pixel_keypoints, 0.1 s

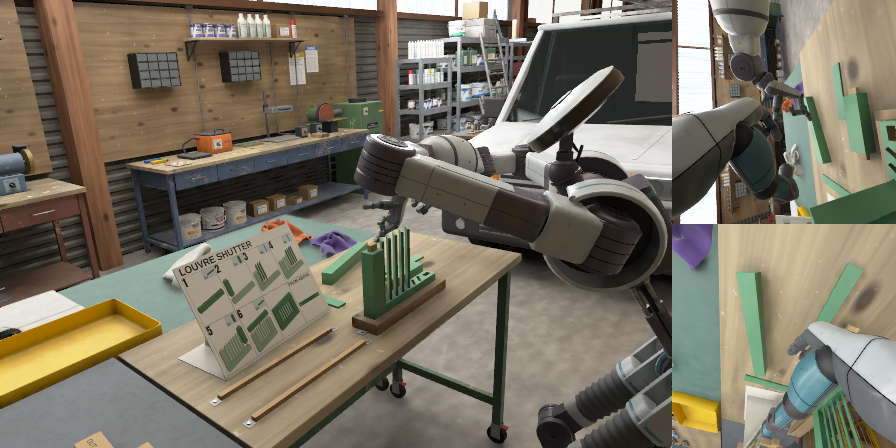R 127 4 1773, -79 37 -48, 24 92 31, 85, tips 22 -14 152, 22 129 153, 9 54 93. L 245 -48 1566, -76 64 14, 8 30 -95, 29, tips 24 -24 133, 24 -92 135, 9 -54 92. Base. Camera 708, -6 -95 -30

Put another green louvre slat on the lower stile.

R559488492529481497537527489t500500500i500500500m500500500 L606439500578480497574472503t500500500i500500500m500500500 B500500500
